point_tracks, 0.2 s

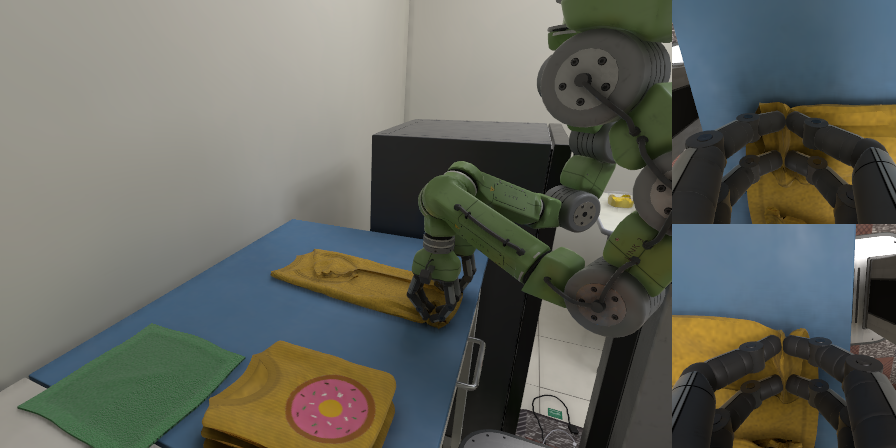R 275 147 940, 2 94 35, 86 16 -48, 0, tips 19 -9 144, 18 7 143, -18 8 143, -18 -8 143. L 205 188 834, 2 94 35, -86 -17 48, 0, tips 18 8 144, 18 -7 143, -18 -8 143, -18 8 144. Base. Camera 488, -1 -94 -35
0: (454.4, 238.2, 0.898)
1: (445.8, 283.5, 0.945)
2: (454.2, 285.4, 0.935)
3: (0.019, -0.009, 0.144)
4: (0.018, 0.007, 0.143)
5: (-0.018, 0.008, 0.143)
6: (-0.018, -0.008, 0.143)
10: (436.0, 260.4, 0.792)
11: (427.1, 310.1, 0.838)
12: (436.4, 312.7, 0.829)
13: (0.018, 0.008, 0.144)
14: (0.018, -0.007, 0.143)
15: (-0.018, -0.008, 0.143)
16: (-0.018, 0.008, 0.144)
base: (0.000, 0.000, 0.000)

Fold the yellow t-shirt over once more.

0: (452.6, 231.5, 0.896)
1: (443.8, 277.3, 0.943)
2: (452.2, 279.2, 0.933)
3: (0.019, 0.014, 0.130)
4: (0.018, -0.025, 0.121)
5: (-0.018, -0.025, 0.121)
6: (-0.018, 0.026, 0.120)
10: (434.2, 253.0, 0.789)
11: (425.4, 303.4, 0.835)
12: (434.7, 305.9, 0.826)
13: (0.018, -0.015, 0.130)
14: (0.018, 0.025, 0.121)
15: (-0.018, 0.026, 0.121)
16: (-0.018, -0.026, 0.120)
